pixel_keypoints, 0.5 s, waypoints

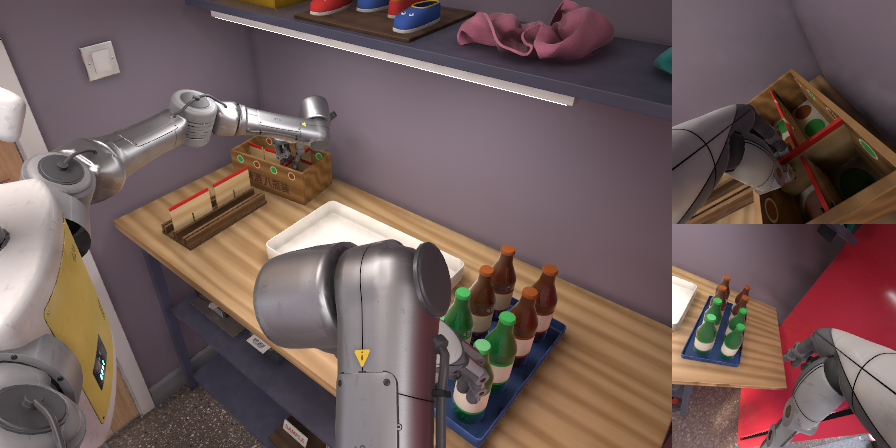R 84 188 546, 2 80 60, 94 -22 27, 104, tips 9 -10 133, 25 112 135, 7 113 135, -11 113 131. L -135 -182 1498, 1 79 62, 82 35 -45, 0, tips 17 -42 134, 26 -57 135, 7 -57 135, -11 -46 60. Base. Camera 1694, -2 -80 -60

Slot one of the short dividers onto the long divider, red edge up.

R582641499 L453361503458416503453413503t499482493i498508497m499509496r500500500 B500500500
